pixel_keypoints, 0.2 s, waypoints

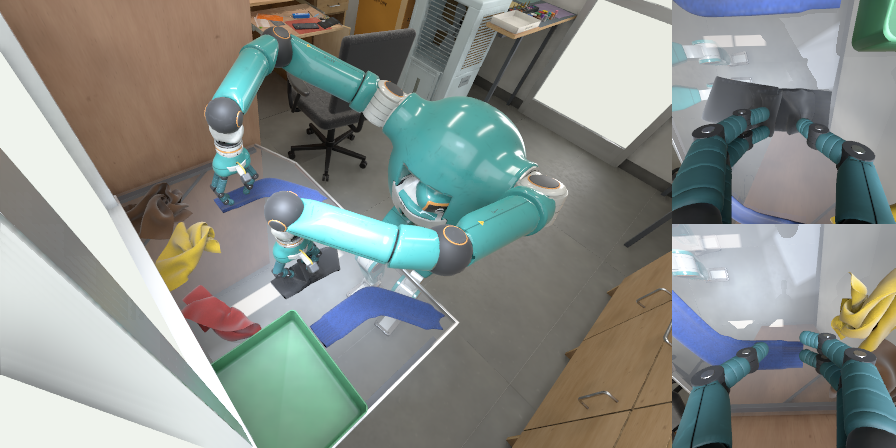R -259 -80 843, -12 61 78, -76 45 -47, 34, tips 0 -26 145, 12 25 147, -12 25 146. L -90 106 771, 1 55 83, -80 50 -32, 29, tips 0 22 144, 12 -24 146, -12 -24 146. Base. Camera 1574, 12 -61 -78

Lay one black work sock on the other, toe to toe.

R395401501411446503391461498t500500500i500500500m500500500 L452530484442582472462563485t500503501i500500501m500500501
